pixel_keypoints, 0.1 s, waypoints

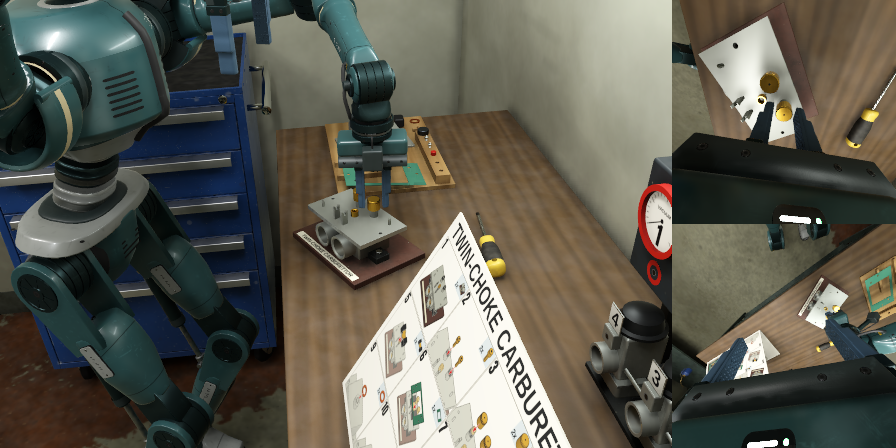R -116 -228 854, 5 84 54, 26 -53 80, 110. L 64 -42 1117, 5 84 55, 100 -2 -6, 29. Base. Camera 674, -5 -84 -54

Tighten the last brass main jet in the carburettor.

R398115500 L535367501549462501523463501 B500500500
